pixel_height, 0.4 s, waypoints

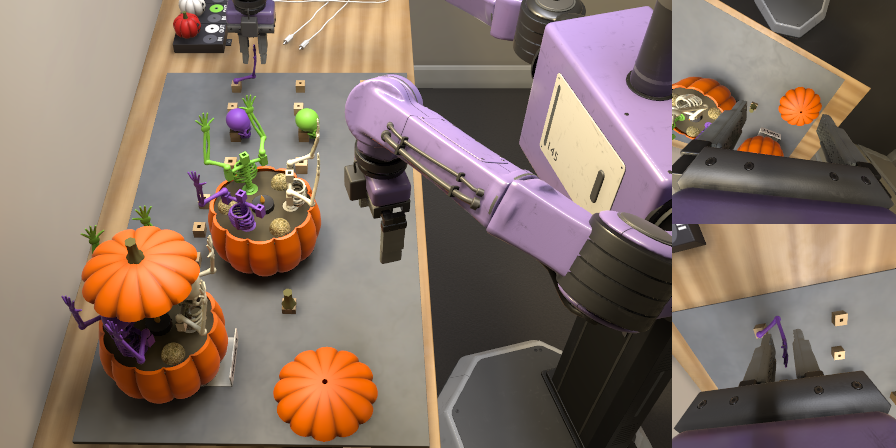R -189 1005 1324, -2 100 -1, 100 2 -2, 26. L 47 808 683, 0 100 0, 25 0 -97, 94. Base. Camera 1100, -1 76 65, 100 2 0

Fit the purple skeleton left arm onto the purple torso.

R254059084500500501500 L379225292 B500500500
